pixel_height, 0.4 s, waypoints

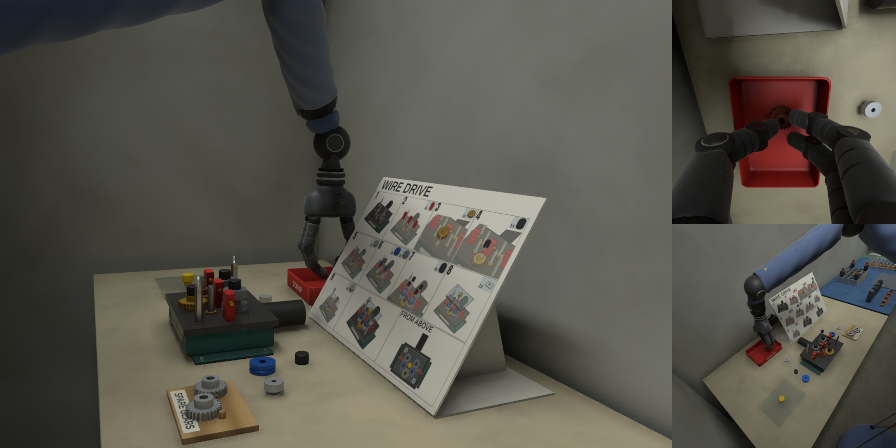R -9 259 1158, 0 100 0, -96 0 -29, 10, tips 0 -17 177, 15 15 178, -15 15 178. Camera 323, 0 14 99, 100 -3 0

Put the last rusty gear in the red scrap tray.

R305251107500475500490t500506497i500496499m500496498
